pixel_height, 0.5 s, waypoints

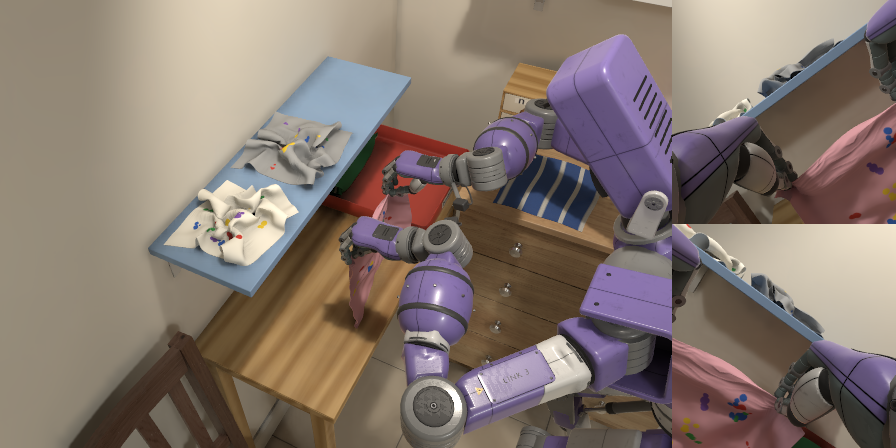R 81 927 946, -43 88 22, -78 -48 40, 0, tips 16 45 122, 21 57 125, 4 54 124, -12 52 122. L -1 928 784, -42 88 22, 78 48 -40, 0, tips 12 -44 124, 23 -46 124, 4 -55 127, -13 -47 121. Base. Camera 1168, -3 73 68, 100 4 0

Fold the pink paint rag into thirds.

R370198199501500503500t501515493i499487495m501497498r500500500 L333256198501500502500t506477490i496511495m501511495r500500500 B500500500
